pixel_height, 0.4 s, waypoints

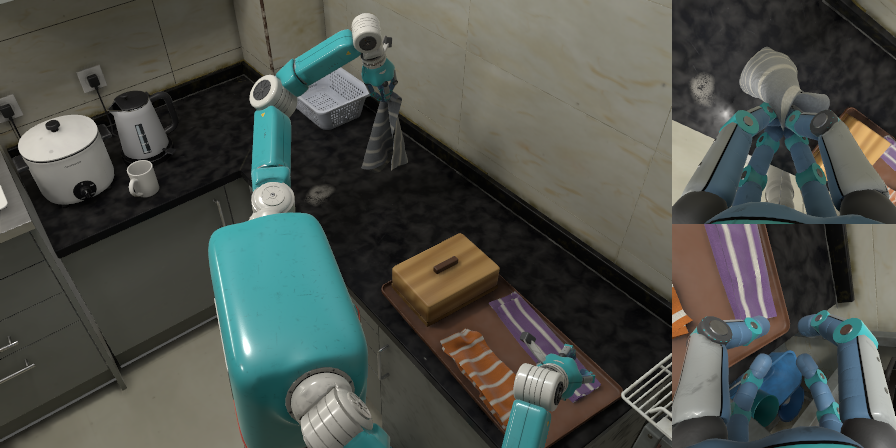R 399 1099 692, 53 64 55, 83 -26 -49, 36, tips 0 -25 123, 24 0 123, 0 25 123, -25 0 123. L 69 870 1391, 21 95 23, 91 -27 32, 0, tips 0 5 123, 6 0 123, 0 -6 125, -4 0 126. Base. Camera 1259, -5 69 72, 100 7 0

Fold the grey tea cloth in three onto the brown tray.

R569369160500500500501t500500500i500500500m500500500r500500500 L394093422505522500500t500467469i458500451m500544445r547500442 B500500500
